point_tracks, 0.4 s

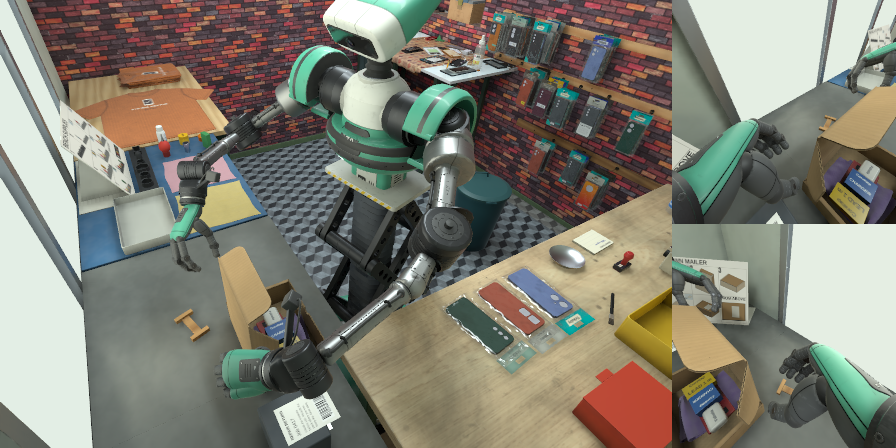R -317 87 943, 42 85 31, -58 52 -63, 44, tips 15 17 124, 21 76 125, 4 76 126, -13 77 122, -28 79 109. L -162 259 732, -8 32 94, 99 -5 10, 44, tips 15 -17 124, 21 -76 125, 5 -76 125, -13 -77 122, -27 -78 110. Base. Camera 869, 2 -77 -63
0: (177.3, 216.4, 0.906)
1: (214.6, 251.2, 0.964)
2: (193.8, 266.5, 0.923)
3: (0.015, 0.017, 0.124)
4: (0.021, 0.076, 0.125)
5: (0.004, 0.076, 0.126)
6: (-0.013, 0.077, 0.122)
7: (-0.028, 0.079, 0.109)
10: (239.8, 361.4, 0.619)
11: (266.5, 358.8, 0.735)
12: (232.0, 361.5, 0.729)
13: (0.015, -0.017, 0.124)
14: (0.021, -0.076, 0.125)
15: (0.005, -0.076, 0.125)
16: (-0.013, -0.077, 0.122)
17: (-0.027, -0.078, 0.110)
base: (0.000, 0.000, 0.000)

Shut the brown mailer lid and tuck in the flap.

0: (177.1, 216.5, 0.905)
1: (214.5, 251.2, 0.963)
2: (193.8, 266.5, 0.922)
10: (239.5, 361.8, 0.619)
11: (266.9, 359.8, 0.735)
12: (232.3, 362.2, 0.729)
14: (0.021, -0.077, 0.125)
17: (-0.027, -0.079, 0.110)
